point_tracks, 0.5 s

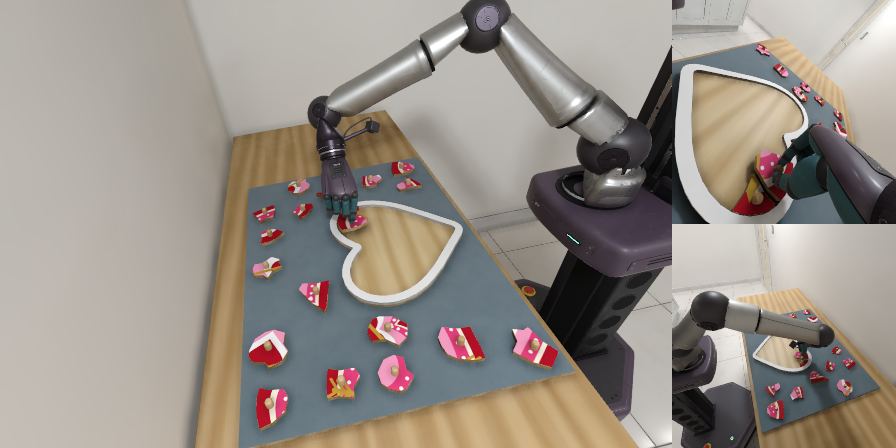R 33 -20 811, 12 76 64, 17 62 -77, 1, tips 15 35 125, 16 58 126, 7 45 65, -10 42 58, -22 41 52. Base. Camera 561, -11 -76 -64
0: (344.0, 170.7, 0.735)
1: (348.1, 212.0, 0.819)
2: (350.0, 217.3, 0.803)
3: (0.015, 0.035, 0.125)
4: (0.016, 0.058, 0.126)
5: (0.007, 0.045, 0.065)
6: (-0.010, 0.042, 0.058)
7: (-0.022, 0.041, 0.052)
base: (0.000, 0.000, 0.000)

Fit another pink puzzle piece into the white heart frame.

0: (343.0, 174.0, 0.743)
1: (347.2, 214.7, 0.827)
2: (349.0, 219.7, 0.811)
3: (0.016, 0.045, 0.122)
4: (0.017, 0.048, 0.123)
5: (0.007, 0.044, 0.065)
6: (-0.010, 0.041, 0.058)
7: (-0.021, 0.041, 0.052)
